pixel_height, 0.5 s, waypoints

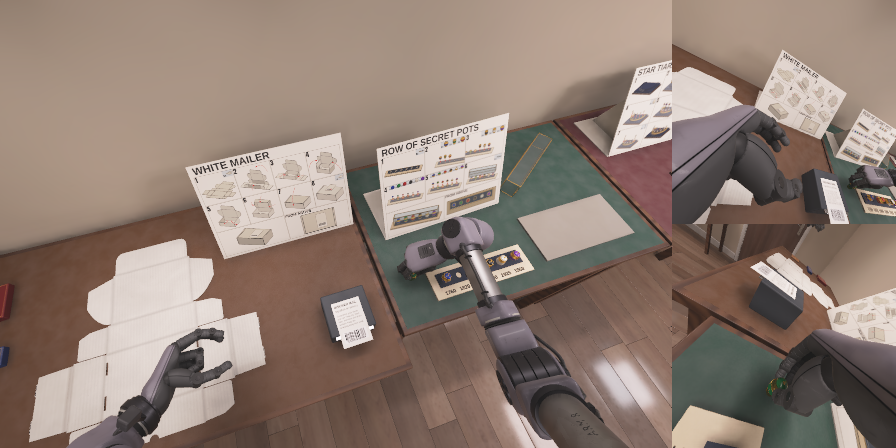R 224 841 316, -1 100 1, -99 0 -12, 11, tips 14 34 124, 22 60 125, 5 60 124, -12 43 56, -28 40 51. L -225 641 83, 84 43 34, 47 -23 -85, 48, tips 15 -15 124, 23 -78 125, 5 -78 125, -11 -40 66, -27 -38 59. Base. Head -17 60. Camera 878, 0 87 50, 100 0 0

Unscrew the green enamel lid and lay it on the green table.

R413274039499500500489t502520493i499489496m500492497r500499500l500499500 L219351236500500500499t500500500i500500500m500500500r500500500l500500500 B500500500
